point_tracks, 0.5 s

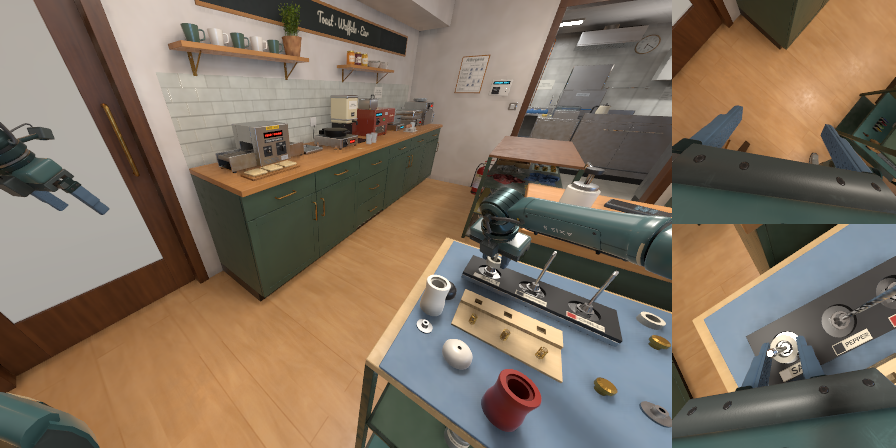R 426 94 599, 41 62 67, 53 43 -73, 34. L -590 -40 515, 8 60 80, 98 8 -16, 110. Base. Camera 1312, 0 -86 -51
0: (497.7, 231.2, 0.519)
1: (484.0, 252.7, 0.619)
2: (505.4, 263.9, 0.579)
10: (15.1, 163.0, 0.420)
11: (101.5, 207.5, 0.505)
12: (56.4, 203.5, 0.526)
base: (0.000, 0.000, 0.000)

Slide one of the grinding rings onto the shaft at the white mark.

0: (494.6, 239.0, 0.529)
1: (487.8, 262.3, 0.617)
2: (495.5, 266.5, 0.602)
10: (14.9, 163.2, 0.420)
11: (101.4, 207.7, 0.505)
12: (56.3, 203.6, 0.526)
